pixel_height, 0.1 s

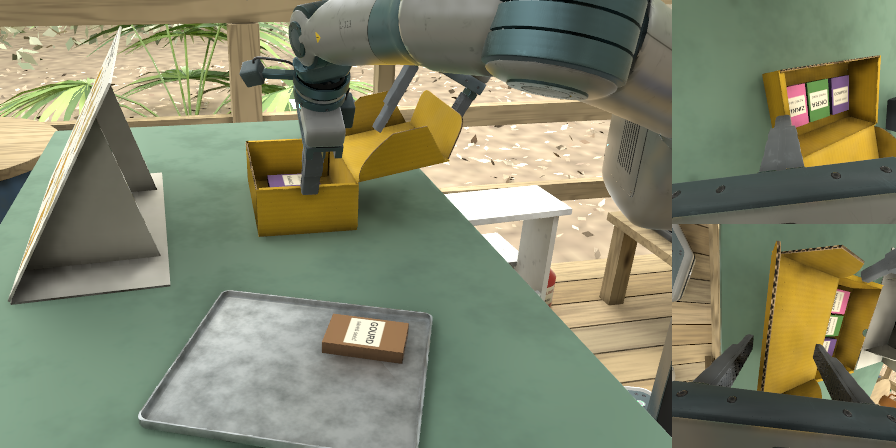R 121 332 1058, -48 87 -9, -86 -49 -16, 93. L -33 351 888, -9 89 44, -16 -45 88, 0. Base. Camera 434, 1 42 91, 100 -1 0

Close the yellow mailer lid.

R403140097499500502500 L309189074499500499500 B500500500
